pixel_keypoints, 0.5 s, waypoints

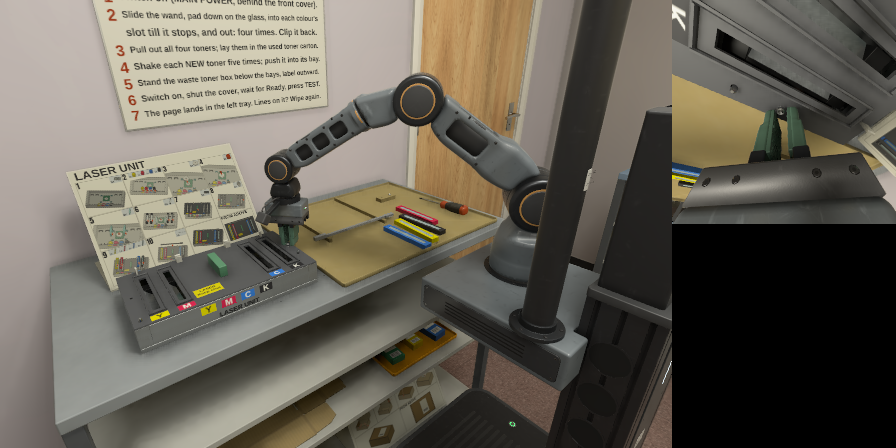R -118 36 972, 3 92 40, -97 -7 24, 12. Base. Camera 495, -4 -91 -40

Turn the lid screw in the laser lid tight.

R444454496452519506444523487 B500500500
